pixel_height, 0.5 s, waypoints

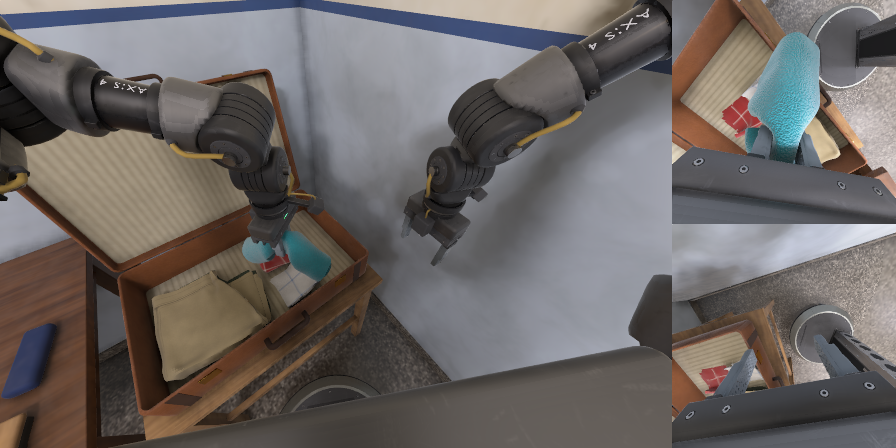R 192 416 298, -1 100 -1, 56 0 -83, 81. L -120 418 301, 0 100 0, -29 0 -96, 25. Base. Head -9 49. Camera 729, 0 75 66, 100 0 0

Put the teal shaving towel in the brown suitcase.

R419245314 L317202276521564486498 B500500500
